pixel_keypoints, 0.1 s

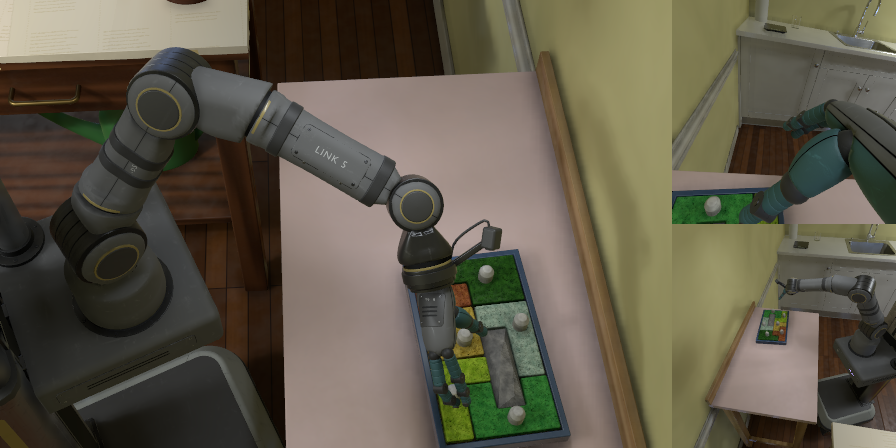R 167 173 1112, 54 62 57, -34 78 -53, 81, tips 12 -10 103, 18 88 105, 3 90 106. Base. Camera 1215, -1 -54 -84

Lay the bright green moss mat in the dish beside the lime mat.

R585624498641655498620760498t500500500i500502500m500500500 B500500500
